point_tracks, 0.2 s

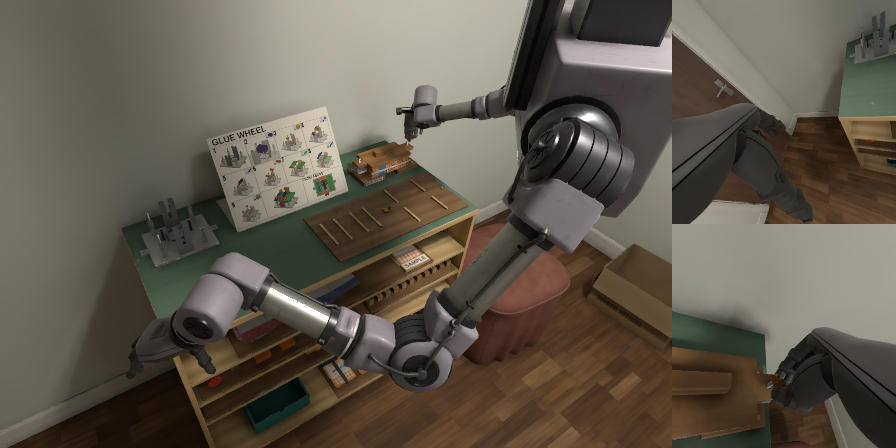R 270 -326 1659, 0 76 65, -3 -65 76, 9, tips 15 33 124, 21 57 126, 5 57 125, -11 51 122, -29 52 109. L -275 240 787, -1 76 65, 97 18 -19, 96, tips 15 12 123, 26 -105 124, 5 -106 125, -16 -106 122, -40 -102 103. Base. Camera 954, 1 -76 -65
0: (411.8, 105.0, 1.581)
1: (408.6, 137.1, 1.648)
2: (407.4, 133.2, 1.670)
3: (0.015, 0.033, 0.124)
4: (0.021, 0.057, 0.126)
5: (0.005, 0.057, 0.125)
6: (-0.011, 0.051, 0.122)
7: (-0.029, 0.052, 0.109)
10: (161.5, 317.0, 0.708)
11: (208.3, 367.2, 0.776)
12: (149.1, 351.7, 0.798)
13: (0.015, 0.012, 0.123)
14: (0.026, -0.105, 0.124)
15: (0.005, -0.106, 0.125)
16: (-0.016, -0.106, 0.122)
17: (-0.040, -0.102, 0.103)
base: (0.000, 0.000, 0.000)

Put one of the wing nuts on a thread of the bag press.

0: (409.9, 106.0, 1.590)
1: (406.7, 137.1, 1.662)
2: (405.8, 134.4, 1.677)
3: (0.016, 0.044, 0.121)
4: (0.021, 0.051, 0.124)
5: (0.005, 0.053, 0.123)
6: (-0.011, 0.050, 0.121)
7: (-0.029, 0.053, 0.109)
10: (161.5, 317.2, 0.708)
11: (208.4, 367.4, 0.775)
12: (149.2, 351.9, 0.798)
